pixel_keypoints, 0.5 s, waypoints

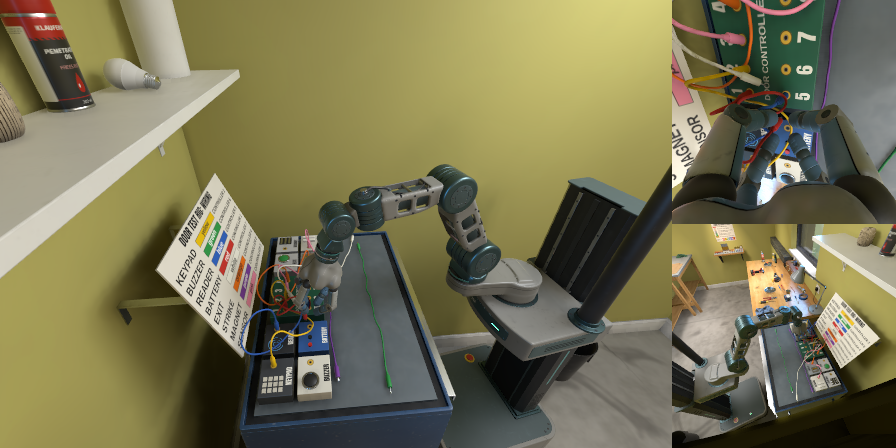R -64 212 805, -25 84 47, 74 48 -47, 27, tips 0 -24 158, 22 0 157, 0 22 157, -22 0 157. Base. Camera 1676, -1 -83 -55

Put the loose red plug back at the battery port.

R479565497464610495474625500t500501501i500500500m500500500 B500500500
